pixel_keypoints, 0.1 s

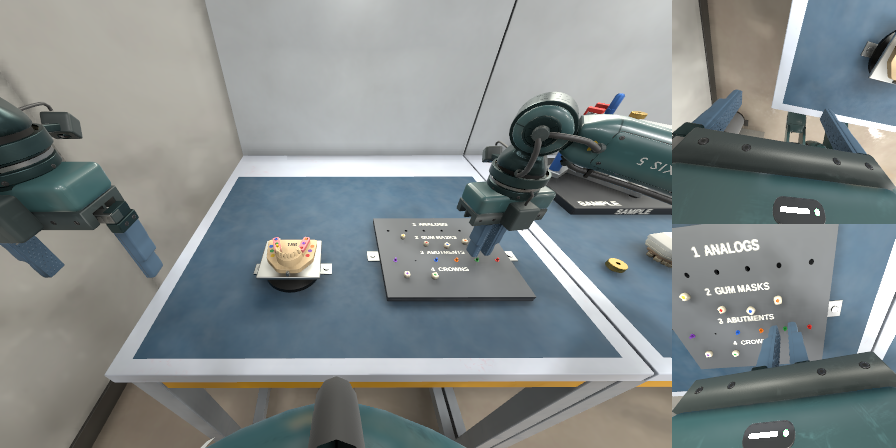R 248 41 438, 0 77 64, 99 -9 11, 13. L -276 48 297, 0 77 64, 100 0 0, 110. Base. Head 0 40. Camera 351, 0 -77 -64

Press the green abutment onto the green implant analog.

R670451514 L182422500 B500500500
